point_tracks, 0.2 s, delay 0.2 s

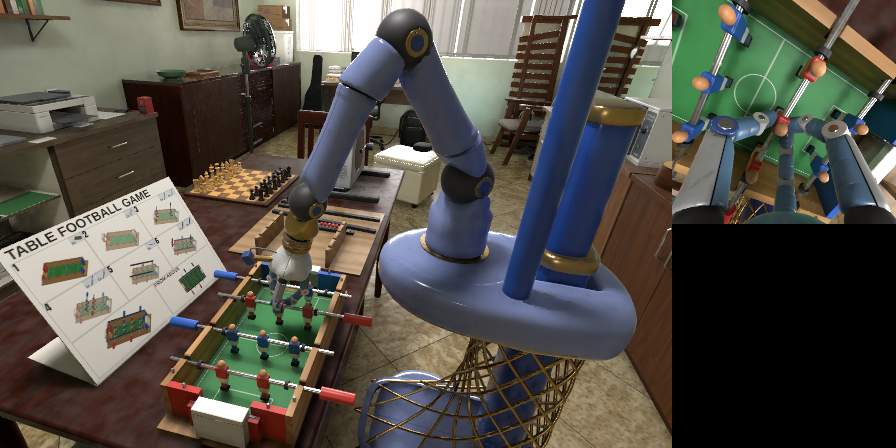R -122 174 828, -28 86 43, 21 -38 90, 8, tips 0 -17 145, 5 7 141, -7 7 142. Base. Camera 620, 3 -89 -45
0: (291.6, 257.6, 0.776)
1: (277.0, 306.3, 0.815)
2: (281.4, 299.1, 0.840)
3: (0.000, -0.017, 0.145)
4: (0.005, 0.007, 0.141)
5: (-0.007, 0.007, 0.142)
base: (0.000, 0.000, 0.000)

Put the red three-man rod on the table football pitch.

0: (292.0, 263.6, 0.784)
1: (278.2, 310.5, 0.827)
2: (281.3, 305.3, 0.845)
3: (0.000, 0.002, 0.135)
4: (-0.008, -0.005, 0.132)
5: (0.007, -0.003, 0.132)
